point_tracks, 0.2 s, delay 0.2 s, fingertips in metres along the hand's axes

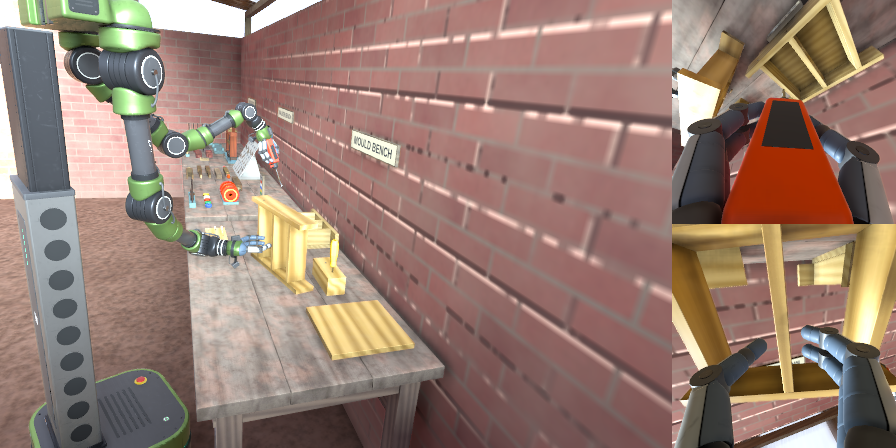R -278 75 1648, 81 -11 57, -58 -30 76, 38, tips 0 -28 145, 12 27 146, -12 27 146. L -284 -293 1919, 31 94 17, 44 -30 84, 35, tips 0 26 144, 12 -26 146, -12 -26 146. Base. Camera 745, 8 -95 -31
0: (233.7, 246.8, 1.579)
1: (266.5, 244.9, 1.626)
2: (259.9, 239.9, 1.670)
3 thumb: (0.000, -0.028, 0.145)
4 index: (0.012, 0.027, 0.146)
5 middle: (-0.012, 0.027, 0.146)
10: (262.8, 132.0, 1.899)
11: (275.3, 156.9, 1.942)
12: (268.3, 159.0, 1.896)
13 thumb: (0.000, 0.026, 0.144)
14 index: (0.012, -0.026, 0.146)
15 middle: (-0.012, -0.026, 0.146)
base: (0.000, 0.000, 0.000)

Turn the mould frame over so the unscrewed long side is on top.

0: (234.3, 246.9, 1.578)
1: (267.1, 244.9, 1.625)
2: (260.5, 240.0, 1.668)
3 thumb: (0.000, -0.027, 0.145)
4 index: (0.012, 0.027, 0.147)
5 middle: (-0.012, 0.028, 0.147)
10: (262.5, 132.0, 1.900)
11: (274.3, 157.0, 1.937)
12: (269.2, 158.6, 1.903)
13 thumb: (0.000, -0.006, 0.130)
14 index: (0.012, 0.000, 0.137)
15 middle: (-0.012, 0.000, 0.137)
